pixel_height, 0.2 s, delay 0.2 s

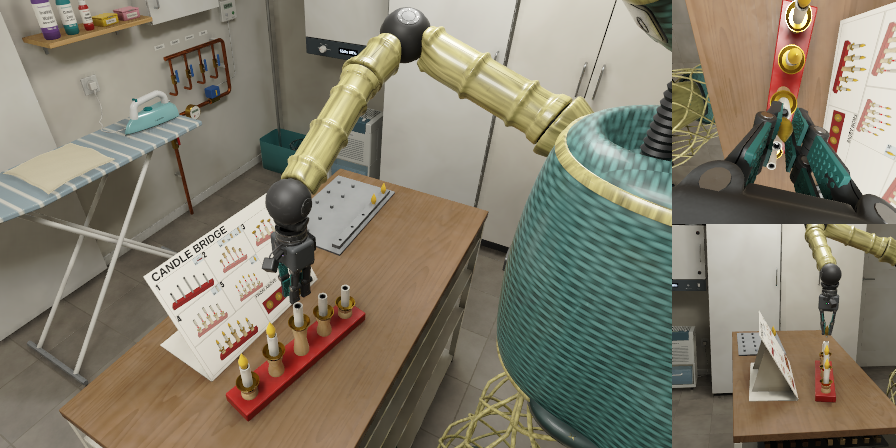R -95 708 712, 0 100 1, -65 -1 76, 15. Base. Camera 947, -1 60 80, 100 1 0

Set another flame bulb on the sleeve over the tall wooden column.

R295293222499500500485
